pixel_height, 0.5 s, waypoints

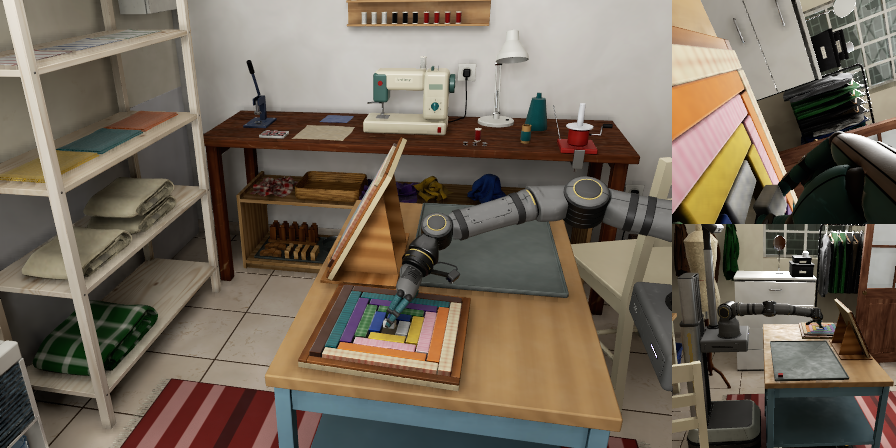R 93 661 1017, -48 86 -18, -25 -33 -91, 9, tips 12 24 104, 13 55 105, 5 38 52. Base. Camera 702, -1 40 92, 100 3 0

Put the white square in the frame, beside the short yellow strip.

R390325028501500499501t500499500i500501500m500500501 B500500500
